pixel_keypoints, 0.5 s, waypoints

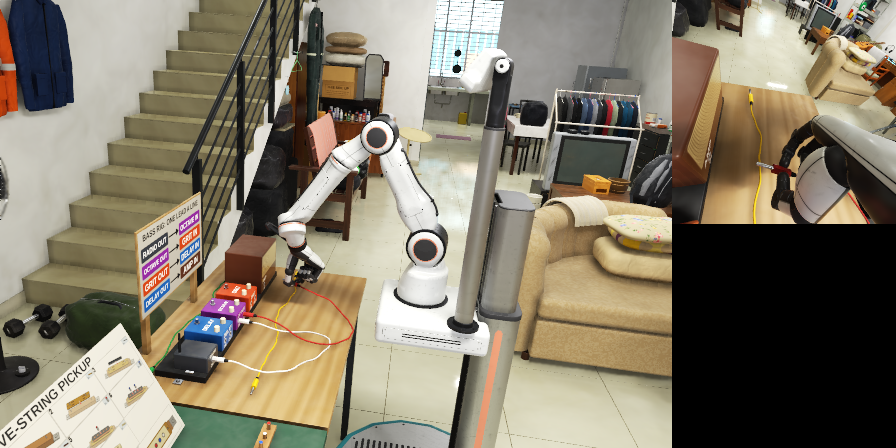R -148 225 1883, -30 91 28, 64 -3 77, 0, tips 24 51 154, 30 79 156, 9 64 89, -14 61 80, -31 59 72. Base. Camera 910, 6 -94 -33

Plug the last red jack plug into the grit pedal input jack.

R459561477447609466451607474t504517491i500483490m500500500r500500500l501500500
